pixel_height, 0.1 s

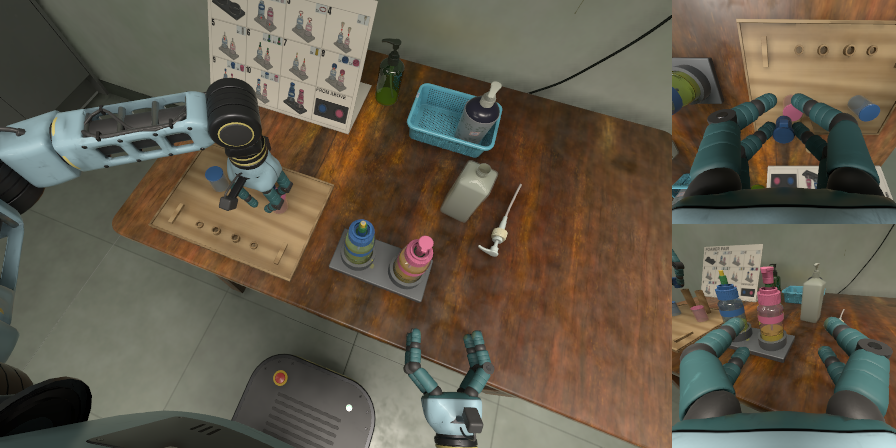R 182 580 52, 3 7 100, 100 0 -3, 82, tips 19 -49 131, 19 49 131, -19 49 131, -19 -49 131. L -132 555 309, -1 100 0, -93 -1 37, 14, tips 19 15 131, 19 -15 131, -19 -17 132, -19 17 132. Base. Camera 711, 1 91 41, 100 -1 0

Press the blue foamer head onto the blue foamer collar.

R442339131500500500501t500499500i500501501m500501500r500500500 L296198179500500500501t500500500i500500500m500507498r500494498 B500500500
